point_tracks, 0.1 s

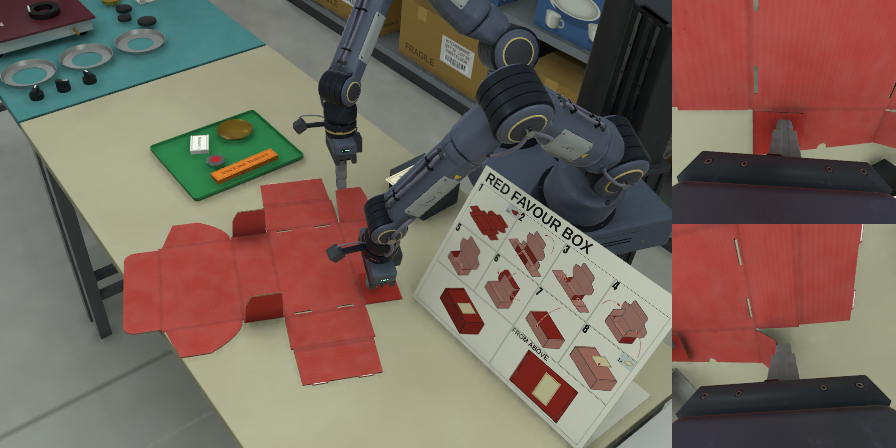R 12 -92 1590, 2 84 54, -20 -52 83, 0. L 71 115 1423, -7 56 83, -20 -82 53, 0. Base. Camera 1052, 1 -75 -67
0: (339.4, 132.6, 1.525)
1: (341.3, 183.8, 1.581)
2: (339.4, 179.5, 1.598)
10: (377.6, 249.2, 1.323)
11: (369.4, 276.5, 1.428)
12: (371.7, 285.1, 1.418)
base: (0.000, 0.000, 0.000)

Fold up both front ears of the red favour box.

0: (343.5, 136.8, 1.503)
1: (346.4, 190.5, 1.549)
2: (344.5, 186.8, 1.567)
10: (377.3, 251.4, 1.329)
11: (369.2, 278.2, 1.434)
12: (371.5, 286.9, 1.423)
base: (0.000, 0.000, 0.001)
